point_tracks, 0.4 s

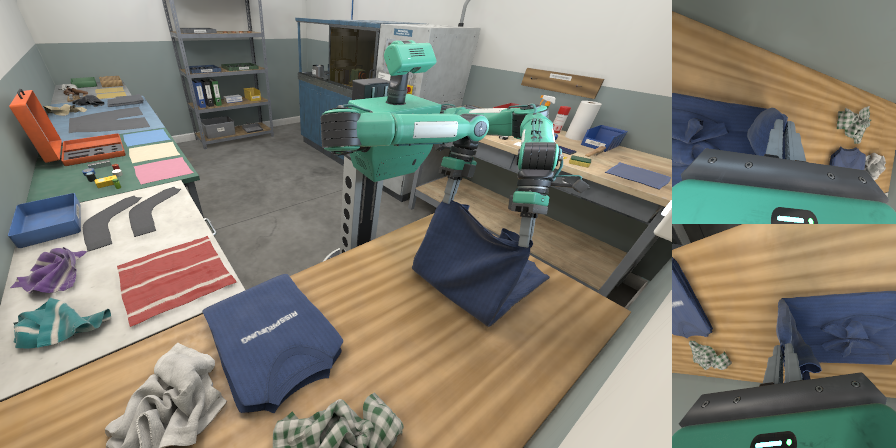R 338 -75 913, -17 93 34, 78 -8 62, 4. L 469 45 752, -9 99 8, -75 -2 -66, 5. Base. Camera 1555, 3 -82 -58
0: (459.6, 158.2, 0.873)
1: (445.2, 198.2, 0.906)
2: (449.6, 197.9, 0.921)
10: (531.2, 192.8, 0.743)
11: (522.3, 241.3, 0.744)
12: (525.8, 241.1, 0.761)
base: (0.000, 0.000, 0.000)

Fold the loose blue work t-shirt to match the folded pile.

0: (456.1, 160.9, 0.855)
1: (441.7, 201.5, 0.890)
2: (445.6, 201.3, 0.902)
10: (528.2, 196.7, 0.725)
11: (519.3, 246.3, 0.728)
12: (522.2, 246.0, 0.741)
base: (-0.010, 0.020, 0.007)
